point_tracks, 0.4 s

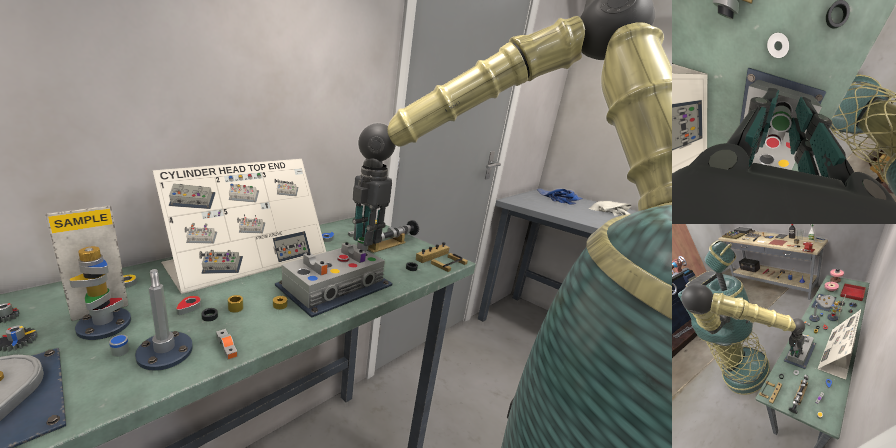R 81 27 911, -6 93 36, 61 32 -73, 26. Base. Camera 456, 5 -94 -35
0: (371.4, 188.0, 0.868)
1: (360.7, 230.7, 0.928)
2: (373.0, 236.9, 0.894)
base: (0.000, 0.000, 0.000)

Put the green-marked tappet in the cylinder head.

0: (371.5, 190.0, 0.869)
1: (364.2, 234.3, 0.918)
2: (369.5, 237.0, 0.904)
